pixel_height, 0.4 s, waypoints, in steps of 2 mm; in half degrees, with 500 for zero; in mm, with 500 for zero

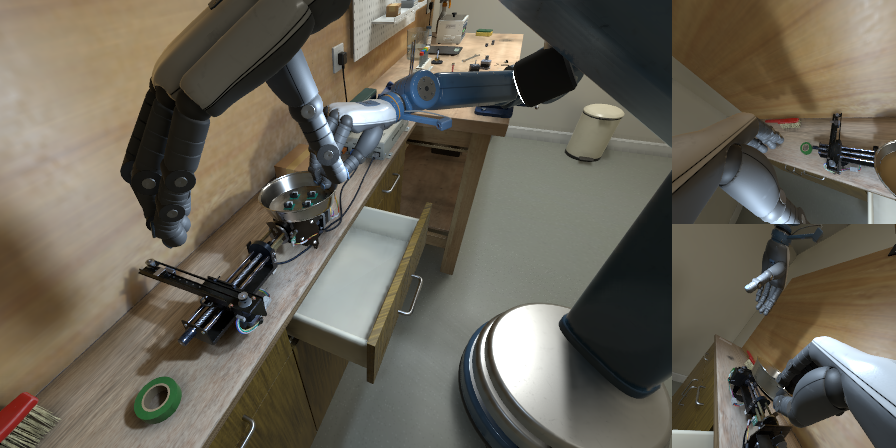R -35 344 536, -53 74 -42, -60 -67 -43, 0, tips 21 56 176, 33 77 178, 10 78 179, -14 61 79, -31 59 72. L -87 178 269, 0 100 0, 94 0 34, 136, tips 21 15 175, 30 -148 177, 6 -149 178, -18 -150 173, -40 -147 146. Camera 1381, -4 65 76, 100 6 0

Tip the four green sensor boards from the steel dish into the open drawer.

R374178513487507474500t503525490i497484493m498485492r500500500l501500500 L259186601500500500500
